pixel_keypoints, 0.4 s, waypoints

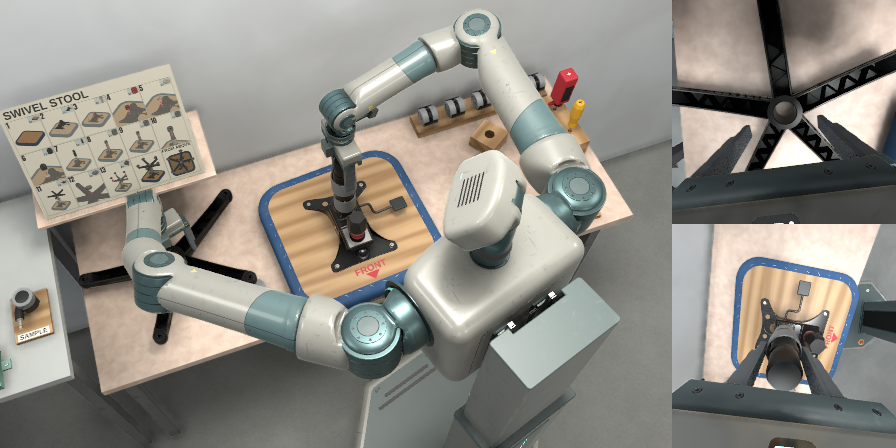R 18 -120 1810, 4 49 87, 41 78 -47, 64. L -434 89 1918, 4 49 87, 81 -52 26, 122. Base. Camera 1784, -4 -49 -87

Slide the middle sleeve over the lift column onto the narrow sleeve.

R505400522500424519513457522 B500500500
